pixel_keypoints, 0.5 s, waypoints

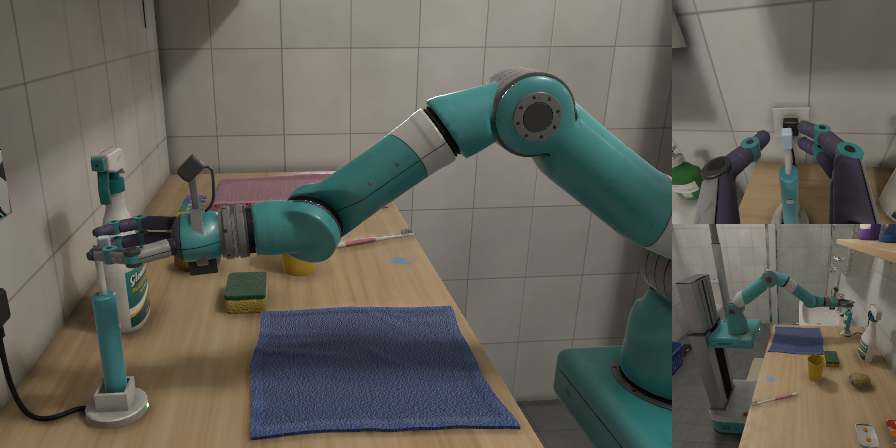R -250 24 650, -98 11 -16, -18 -32 93, 27, tips 0 -21 122, 10 20 123, -10 20 123. Camera 443, 0 -95 -32

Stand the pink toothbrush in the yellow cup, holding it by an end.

R411506511299539509304514515t500500500i500500500m500500500
